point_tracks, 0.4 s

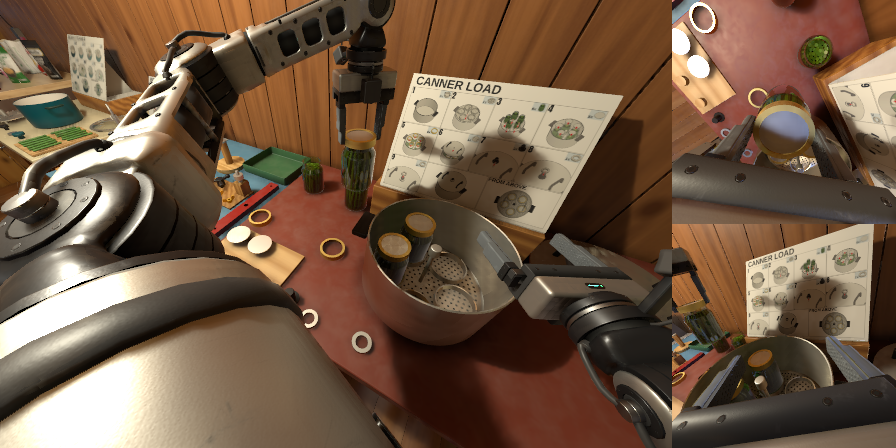R 292 28 349, 5 -57 82, 100 4 -3, 105. L 52 -195 493, 0 71 70, 96 -20 21, 72. Base. Head 49 45. Camera 518, 0 -71 -70
0: (590.4, 308.8, 0.251)
1: (481.3, 239.3, 0.351)
2: (563.3, 242.3, 0.347)
10: (363.9, 69.3, 0.408)
11: (378.0, 131.9, 0.502)
12: (338.9, 137.0, 0.483)
base: (0.000, 0.000, 0.000)
head: (0.851, 0.780)

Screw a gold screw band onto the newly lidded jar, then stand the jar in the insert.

0: (590.7, 309.3, 0.251)
1: (481.4, 239.5, 0.351)
2: (563.5, 242.5, 0.347)
10: (420.1, 74.2, 0.370)
11: (420.5, 140.5, 0.466)
12: (386.7, 147.5, 0.443)
